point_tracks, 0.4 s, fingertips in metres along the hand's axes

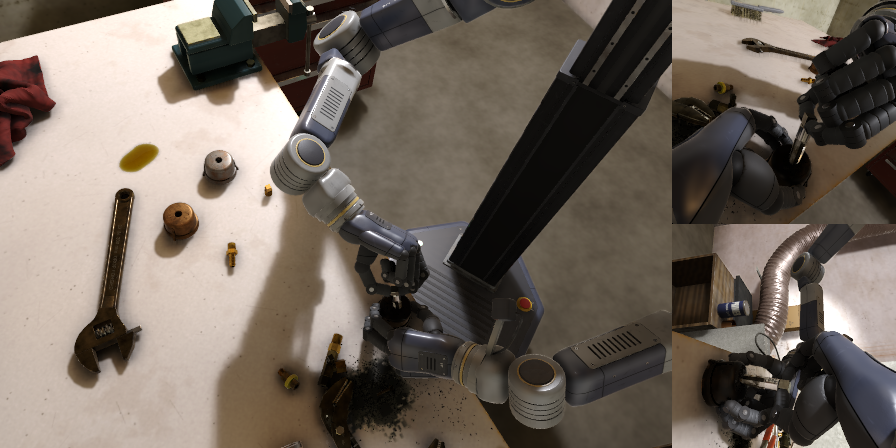R 88 107 747, 12 97 21, 98 -7 -21, 2, tips 17 34 107, 19 56 108, 6 44 66, -10 42 59, -21 41 53. L 91 136 801, -22 -35 91, 97 -14 18, 45, tips 16 -15 125, 24 -74 125, 7 -76 125, -10 -42 56, -22 -42 51. Camera 773, 8 -51 -86
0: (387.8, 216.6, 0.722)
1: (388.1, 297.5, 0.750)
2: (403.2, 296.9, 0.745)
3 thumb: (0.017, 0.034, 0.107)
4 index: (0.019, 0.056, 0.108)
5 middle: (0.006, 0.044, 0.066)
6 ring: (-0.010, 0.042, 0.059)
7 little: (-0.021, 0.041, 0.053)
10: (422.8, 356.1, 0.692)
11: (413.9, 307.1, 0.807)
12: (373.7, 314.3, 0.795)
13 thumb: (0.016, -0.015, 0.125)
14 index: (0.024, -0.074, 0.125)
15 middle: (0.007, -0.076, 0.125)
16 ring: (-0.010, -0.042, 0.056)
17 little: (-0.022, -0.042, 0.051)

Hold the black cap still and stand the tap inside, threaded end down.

0: (386.1, 216.8, 0.721)
1: (387.0, 297.7, 0.749)
2: (401.1, 297.1, 0.745)
3 thumb: (0.018, 0.039, 0.104)
4 index: (0.020, 0.049, 0.104)
5 middle: (0.006, 0.044, 0.064)
6 ring: (-0.010, 0.043, 0.057)
7 little: (-0.022, 0.041, 0.052)
10: (422.3, 356.3, 0.693)
11: (409.1, 308.1, 0.806)
12: (378.1, 313.7, 0.798)
13 thumb: (0.016, -0.028, 0.123)
14 index: (0.023, -0.068, 0.124)
15 middle: (0.006, -0.072, 0.124)
16 ring: (-0.010, -0.043, 0.056)
